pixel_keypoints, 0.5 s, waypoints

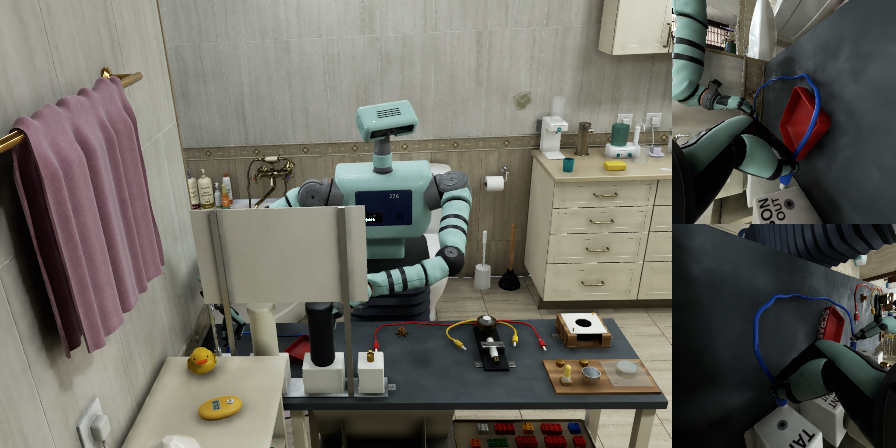R -320 357 1765, -23 97 -12, 90 26 36, 0, tips 12 32 105, 13 46 106, 5 37 56. L -42 353 1746, -13 98 -12, 94 9 -33, 0, tips 12 -32 105, 13 -47 106, 6 -38 54. Base. Camera 1089, -5 -91 -41

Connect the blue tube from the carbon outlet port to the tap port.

R403625497389683496397685498t502509497i502488496m500500499 L490625498489687497480684498t501490497i502511497m500500500 B500500500
